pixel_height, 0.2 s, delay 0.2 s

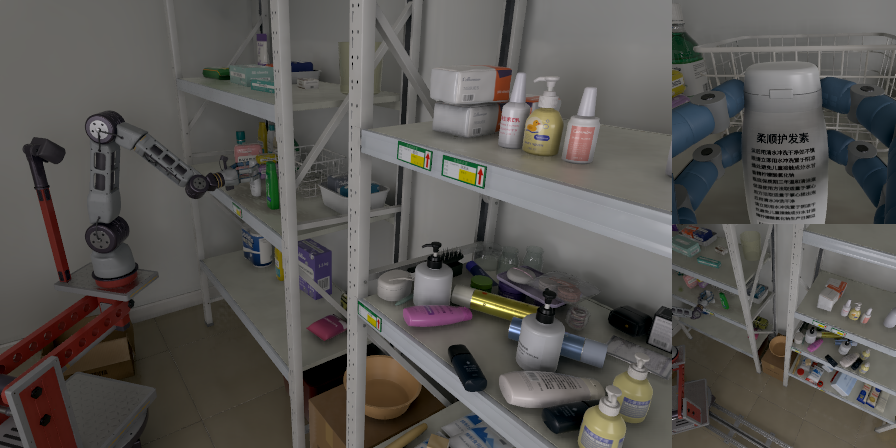R -338 505 1828, 74 -9 66, 67 1 -74, 37, tips 18 -27 145, 18 26 145, -18 30 146, -18 -30 146. Base. Camera 627, 0 38 93, 100 0 0

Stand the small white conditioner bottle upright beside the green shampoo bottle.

R253169118498500502485t500520493i500472489m500467488r500533488 B500500500
